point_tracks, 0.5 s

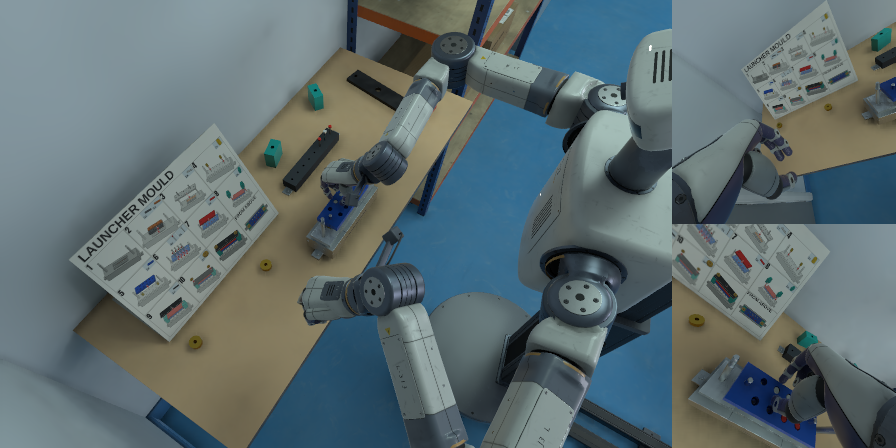R 0 -65 1129, -3 51 86, -85 -47 25, 11, tips 15 28 125, 15 63 126, 7 45 73, -10 40 65, -22 39 59. L -14 155 841, 1 52 86, 96 24 -16, 23, tips 14 -28 125, 24 -65 125, 6 -66 126, -10 -40 66, -22 -39 60. Base. Camera 1045, 0 -51 -86
0: (336.5, 167.3, 1.025)
1: (340.1, 199.8, 1.125)
2: (329.5, 194.1, 1.132)
3: (0.015, 0.028, 0.125)
4: (0.015, 0.063, 0.126)
5: (0.007, 0.045, 0.073)
6: (-0.010, 0.040, 0.065)
7: (-0.022, 0.039, 0.059)
10: (326.0, 280.4, 0.738)
11: (338.6, 310.1, 0.838)
12: (316.6, 303.8, 0.844)
13: (0.014, -0.028, 0.125)
14: (0.024, -0.065, 0.125)
15: (0.006, -0.066, 0.126)
16: (-0.010, -0.040, 0.066)
17: (-0.022, -0.039, 0.060)
base: (0.000, 0.000, 0.000)

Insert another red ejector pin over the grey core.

0: (333.2, 150.1, 1.029)
1: (336.7, 183.9, 1.128)
2: (326.9, 178.7, 1.135)
3: (0.015, 0.029, 0.124)
4: (0.015, 0.064, 0.125)
5: (0.007, 0.044, 0.074)
6: (-0.010, 0.040, 0.066)
7: (-0.021, 0.039, 0.059)
10: (325.6, 280.4, 0.738)
11: (338.3, 310.1, 0.838)
12: (316.2, 303.8, 0.844)
13: (0.015, -0.027, 0.124)
15: (0.006, -0.066, 0.125)
17: (-0.021, -0.039, 0.059)
